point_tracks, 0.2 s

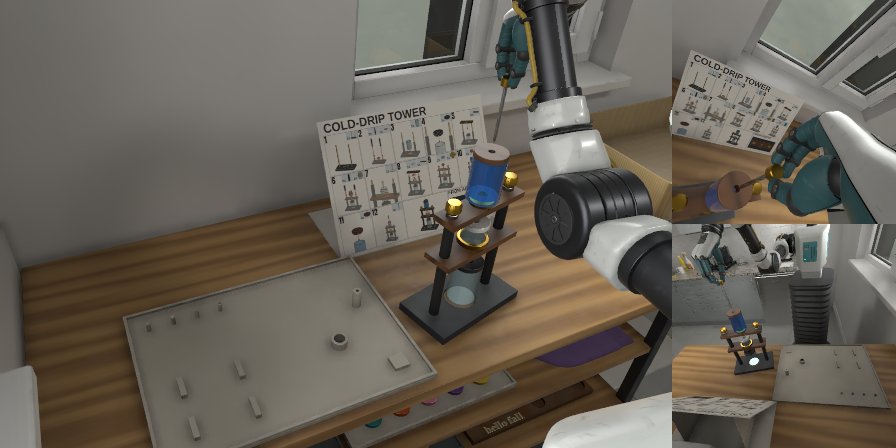R 269 -228 894, -4 80 60, -7 -60 79, 9, tips 15 33 124, 23 61 125, 7 54 125, -10 43 56, -22 42 51. Base. Camera 825, 4 -80 -60
0: (528.7, -6.0, 0.822)
1: (512.9, 78.6, 0.883)
2: (507.1, 71.0, 0.906)
3: (0.015, 0.033, 0.124)
4: (0.023, 0.061, 0.125)
5: (0.007, 0.054, 0.125)
6: (-0.010, 0.043, 0.056)
7: (-0.022, 0.042, 0.051)
base: (0.000, 0.000, 0.000)

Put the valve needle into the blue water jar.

0: (528.5, 0.7, 0.827)
1: (511.4, 83.1, 0.891)
2: (507.4, 77.7, 0.907)
3: (0.015, 0.041, 0.122)
4: (0.022, 0.055, 0.124)
5: (0.006, 0.051, 0.124)
6: (-0.011, 0.043, 0.056)
